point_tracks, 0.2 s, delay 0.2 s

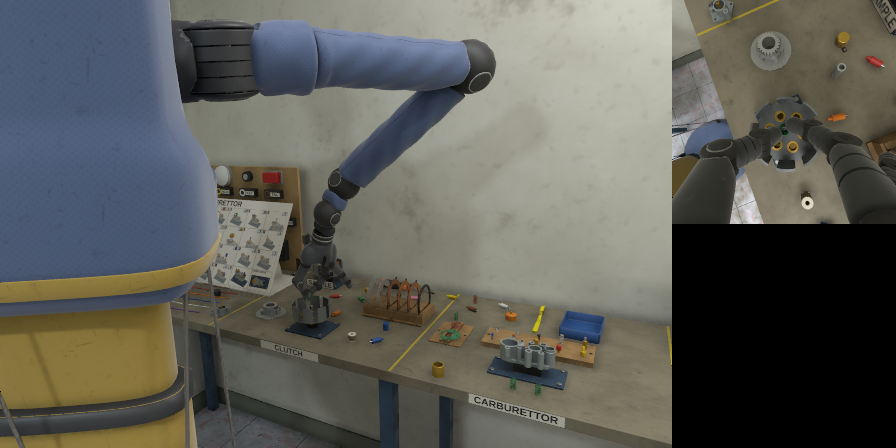R -74 203 1444, -19 88 44, 84 -8 54, 60, tips 0 -14 176, 15 11 178, -15 126 155. Base. Camera 632, -4 -97 -22
0: (317.1, 257.1, 1.391)
1: (298.0, 293.6, 1.422)
2: (321.5, 289.3, 1.465)
3: (0.000, -0.014, 0.176)
4: (0.015, 0.011, 0.178)
5: (-0.015, 0.126, 0.155)
base: (0.000, 0.000, 0.000)

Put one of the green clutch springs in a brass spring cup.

0: (310.7, 263.6, 1.406)
1: (294.1, 299.2, 1.441)
2: (313.2, 295.6, 1.476)
3: (0.000, -0.006, 0.173)
4: (0.015, -0.001, 0.173)
5: (-0.015, 0.126, 0.156)
